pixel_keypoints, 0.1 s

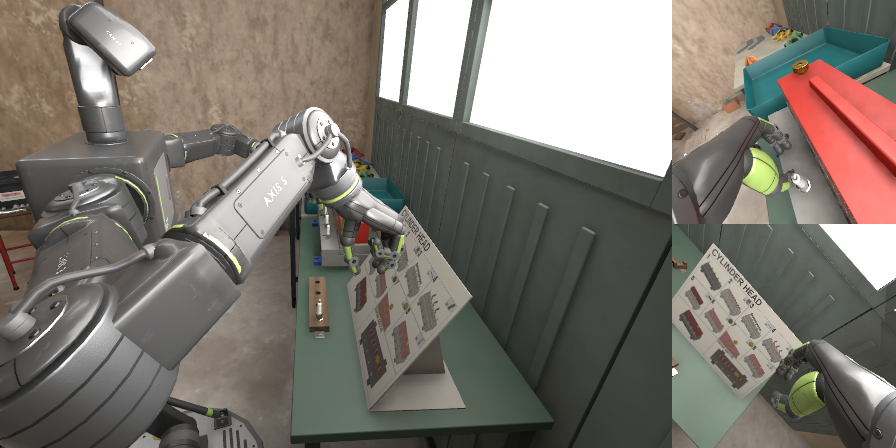R 50 64 521, -4 92 40, 94 -10 33, 25, tips 15 27 124, 24 67 126, 6 67 125, -10 40 66, -21 39 60. L -53 -58 1324, 23 88 41, 9 40 -91, 31, tips 12 -24 124, 23 -69 125, 6 -70 125, -10 -40 66, -21 -39 60. Base. Camera 1403, 3 -91 -40

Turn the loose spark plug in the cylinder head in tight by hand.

R538451504517563502545556505t500500500i500500500m500501500r500500500l500500500 L475436499483480503482474495t503495500i500499500m500500500r500500500l500500499
